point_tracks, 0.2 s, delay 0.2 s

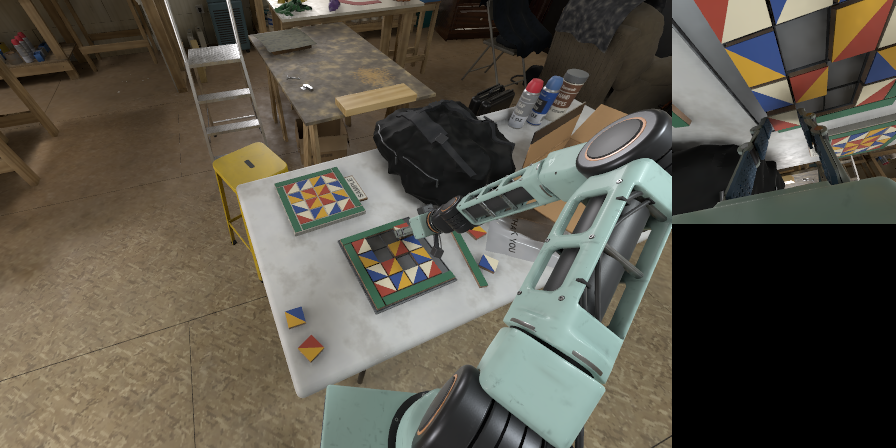R 231 21 963, -20 15 97, -93 28 -23, 47. Base. Camera 799, 0 -64 -77
0: (424.7, 223.9, 0.847)
1: (415.6, 226.5, 0.971)
2: (397.4, 232.5, 0.955)
base: (0.000, 0.000, 0.000)

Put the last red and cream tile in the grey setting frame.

0: (424.1, 226.3, 0.854)
1: (416.5, 228.0, 0.979)
2: (395.7, 234.9, 0.961)
